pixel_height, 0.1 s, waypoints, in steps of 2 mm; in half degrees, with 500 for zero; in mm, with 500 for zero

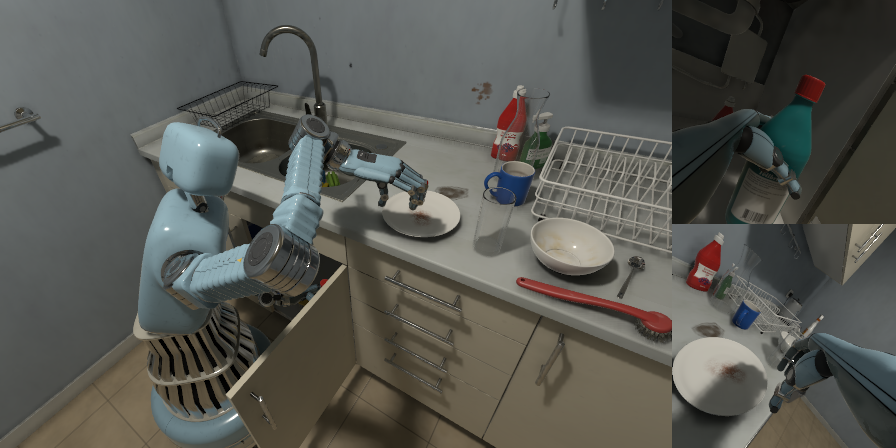R 100 474 649, 13 99 -2, 97 -13 -19, 53, tips 16 55 128, 25 124 128, 6 124 127, -11 125 122, -28 127 106. L -118 1099 835, 62 43 -66, -76 10 -65, 68, tips 16 -43 128, 24 -126 128, 6 -128 128, -12 -129 123, -27 -129 107. Camera 1450, -5 63 77, 100 8 0

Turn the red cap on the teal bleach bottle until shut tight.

R396199488500500499501t500499500i500501500m500500501r500500500l500500500 L342300165500485501485t501486501i499513498m500507498r500504500l502501500
